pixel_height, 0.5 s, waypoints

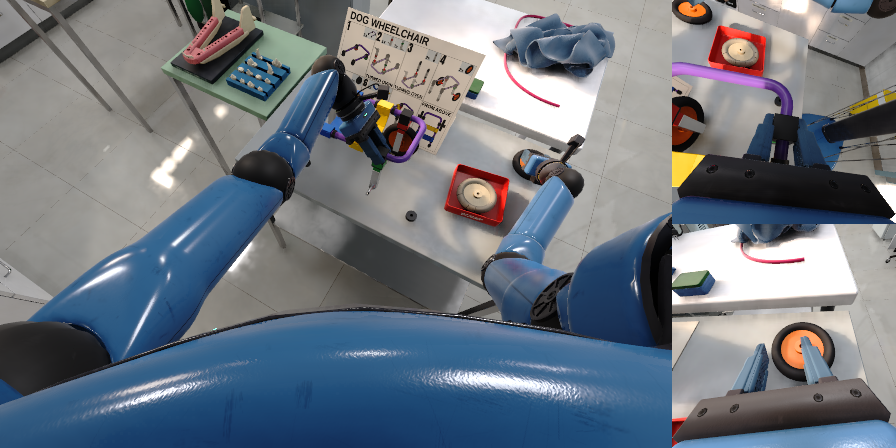R 592 741 549, 26 58 77, 95 0 -32, 46. L 113 623 471, 58 69 -43, -48 -14 -87, 30. Base. Camera 821, 0 91 41, 100 0 0

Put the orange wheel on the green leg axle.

R545151080501505499503 L380153199501500500470 B500500500
